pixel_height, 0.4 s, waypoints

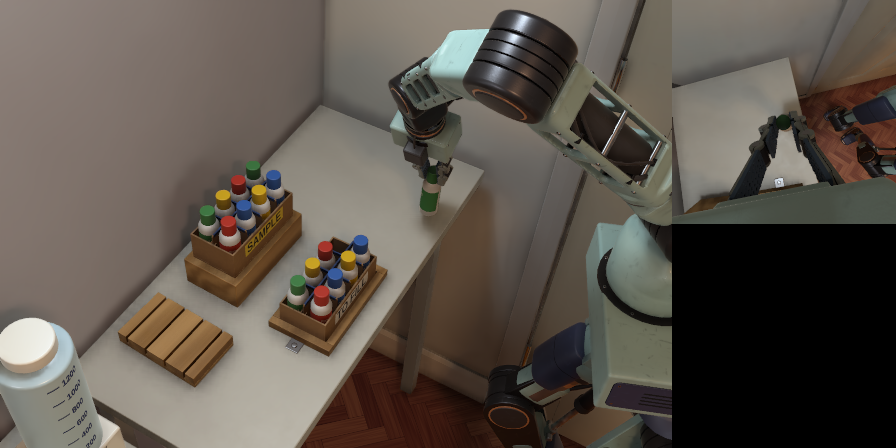R 193 1030 1070, 20 92 35, 87 0 -49, 22. Camera 1153, 2 74 68, 100 -3 0

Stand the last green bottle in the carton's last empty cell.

R432158156495449501495
